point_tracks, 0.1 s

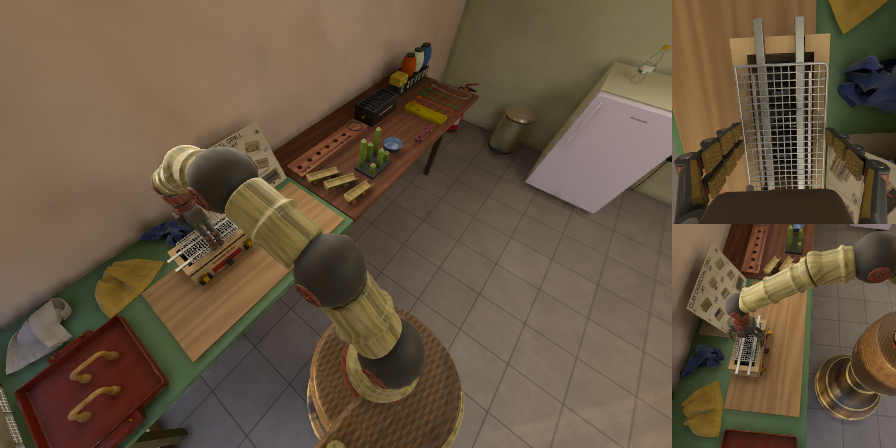R -468 43 964, 0 58 81, -76 -53 38, 115. Base. Camera 953, 1 -58 -82
0: (192.3, 214.8, 0.866)
1: (217.6, 245.2, 0.939)
2: (196.4, 224.8, 0.990)
base: (0.000, 0.000, 0.000)

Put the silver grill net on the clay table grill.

0: (192.5, 215.6, 0.869)
1: (217.3, 245.4, 0.942)
2: (197.0, 225.8, 0.991)
